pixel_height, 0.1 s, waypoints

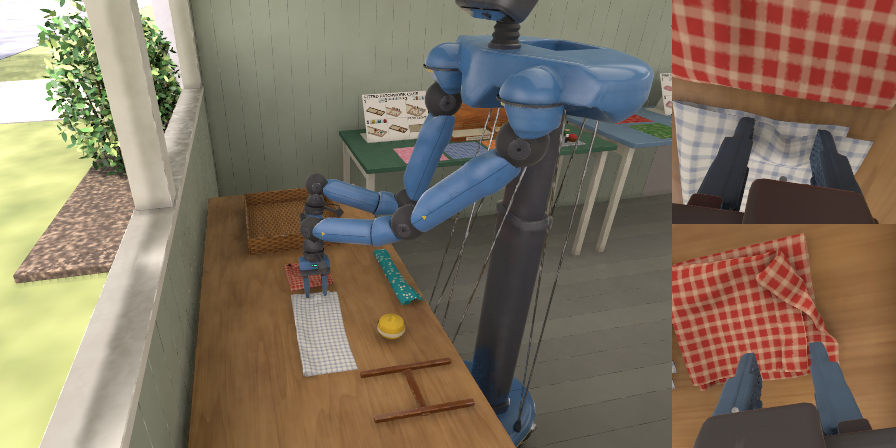R -102 838 1394, -12 99 -12, -22 9 97, 40. L -81 914 1221, 3 99 -14, 99 0 16, 46. Base. Camera 929, -1 48 88, 100 2 0

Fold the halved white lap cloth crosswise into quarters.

R310244091500500500500 L315292013500500499501 B500500500
